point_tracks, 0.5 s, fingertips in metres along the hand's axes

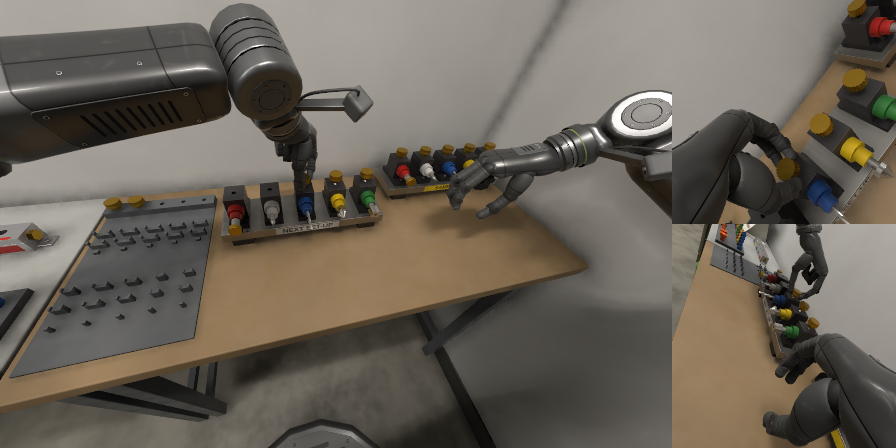R 253 -32 422, -33 70 63, -93 -37 -7, 40, tips 15 19 125, 23 74 125, 6 75 125, -10 40 66, -21 39 60. L -63 -88 429, -8 69 72, -13 71 -69, 18, tips 17 -31 124, 24 -63 125, 6 -63 125, -10 -40 59, -21 -41 53. Base. Head -15 31. Camera 362, 7 -69 -72
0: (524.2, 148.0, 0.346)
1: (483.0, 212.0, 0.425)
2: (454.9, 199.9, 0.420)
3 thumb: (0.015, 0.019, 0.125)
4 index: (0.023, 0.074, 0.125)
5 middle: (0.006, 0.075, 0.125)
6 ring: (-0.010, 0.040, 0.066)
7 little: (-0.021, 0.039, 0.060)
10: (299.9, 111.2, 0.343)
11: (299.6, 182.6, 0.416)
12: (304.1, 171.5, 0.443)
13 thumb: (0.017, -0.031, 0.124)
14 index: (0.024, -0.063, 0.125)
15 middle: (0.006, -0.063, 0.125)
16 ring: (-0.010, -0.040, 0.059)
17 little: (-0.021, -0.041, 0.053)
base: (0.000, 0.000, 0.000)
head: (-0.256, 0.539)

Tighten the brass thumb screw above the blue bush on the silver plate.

0: (524.4, 148.0, 0.346)
1: (483.2, 212.0, 0.425)
2: (455.0, 199.9, 0.420)
4 index: (0.024, 0.074, 0.125)
6 ring: (-0.009, 0.040, 0.066)
7 little: (-0.021, 0.039, 0.059)
10: (299.1, 111.3, 0.343)
11: (296.2, 178.0, 0.426)
12: (307.5, 175.6, 0.434)
13 thumb: (0.014, -0.042, 0.121)
14 index: (0.023, -0.059, 0.124)
15 middle: (0.006, -0.058, 0.123)
16 ring: (-0.011, -0.042, 0.056)
17 little: (-0.021, -0.041, 0.051)
